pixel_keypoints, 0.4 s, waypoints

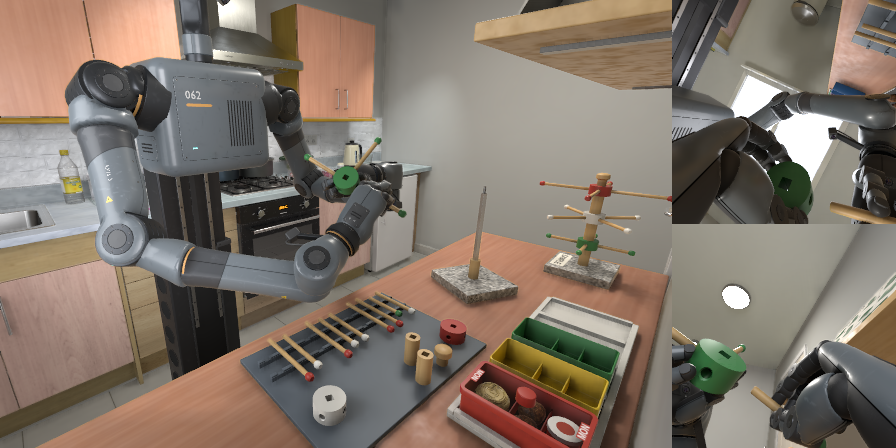R 87 -51 702, 49 -13 86, 37 -86 -34, 2, tips 17 37 123, 24 57 125, 6 56 125, -14 42 56. L 25 -92 751, -13 -1 -99, 96 -27 -12, 46, tips 16 -14 124, 26 -77 125, 6 -76 124, -14 -43 56. Base. Camera 474, 0 -95 -30

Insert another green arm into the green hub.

R514473509539466505541456507t506536480i498480491m500481489r500500500 L515446500521431501499441498t505458487i499522495m499522492r500500500 B500500500
